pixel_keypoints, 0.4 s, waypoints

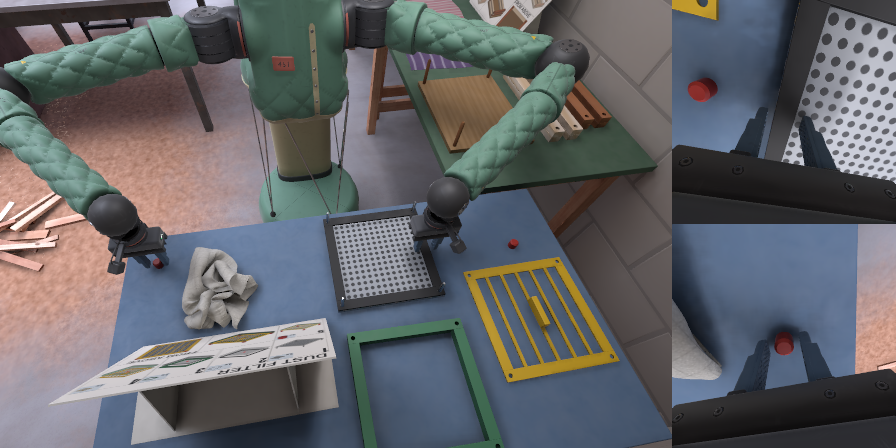R -462 97 906, 0 55 83, -99 14 -9, 36. L 237 57 931, -1 54 84, -99 13 -9, 38. Base. Camera 833, 0 -55 -83

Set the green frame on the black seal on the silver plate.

R278491407318531416297538416 L606473408580522414608511422 B500500500
